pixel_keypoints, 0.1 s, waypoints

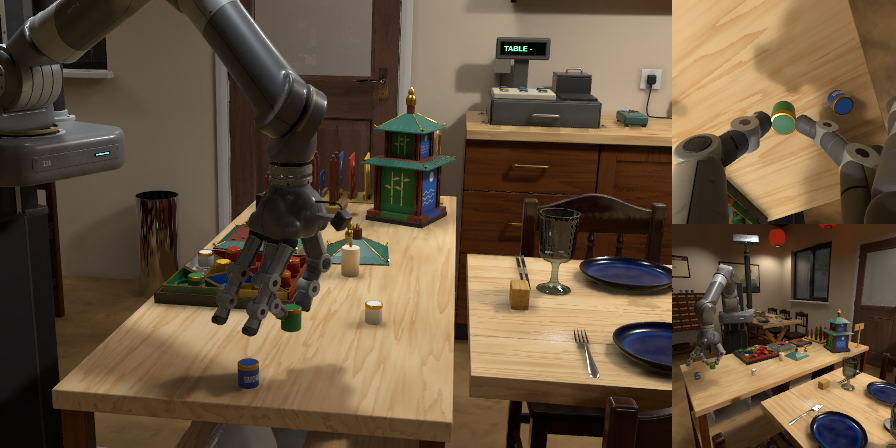R -65 113 1201, -1 97 25, -65 19 -74, 24, tips 0 -26 176, 30 110 168, 0 22 177, -30 110 168. Base. Camera 515, 2 -97 -25

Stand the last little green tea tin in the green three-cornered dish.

R421473565429581559415588568t500512496i500489507m500484495r500488507 B501500500
